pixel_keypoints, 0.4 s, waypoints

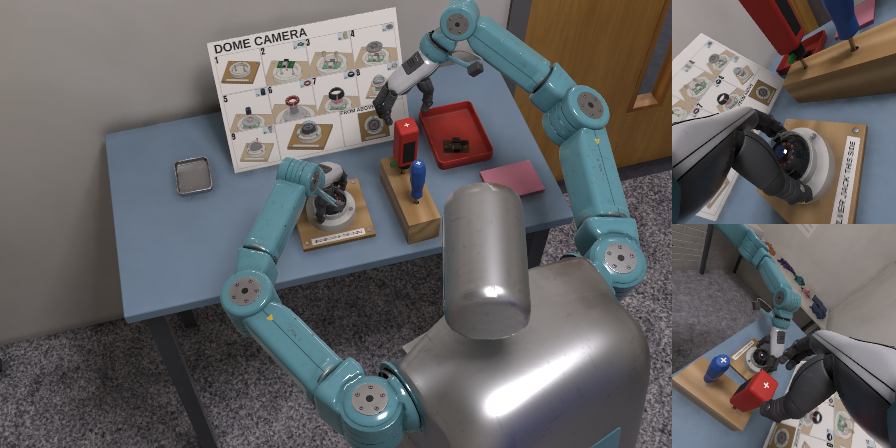R 139 -222 1673, 4 59 81, -95 26 -14, 62, tips 15 8 124, 24 85 125, 6 85 125. L -13 -49 1810, 3 59 81, -39 75 -53, 80, tips 15 1 124, 24 -94 125, 7 -94 125. Base. Camera 1487, -4 -59 -81

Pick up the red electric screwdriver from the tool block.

R570267501587326500550340501t500501500i500499500m500499500 L491411500483493498503436501t500505500i499495500m500494500 B500500500
